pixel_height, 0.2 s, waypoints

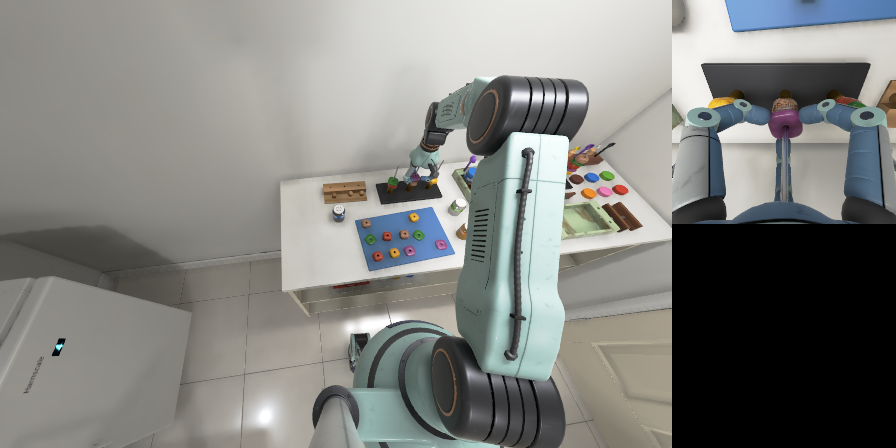R 296 648 564, 0 100 0, -92 0 38, 35, tips 0 -25 132, 23 13 132, -22 12 132. Base. Camera 731, 0 87 49, 100 0 0

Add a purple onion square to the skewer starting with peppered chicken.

R413178078500500500485t500501499i498499499m503499499
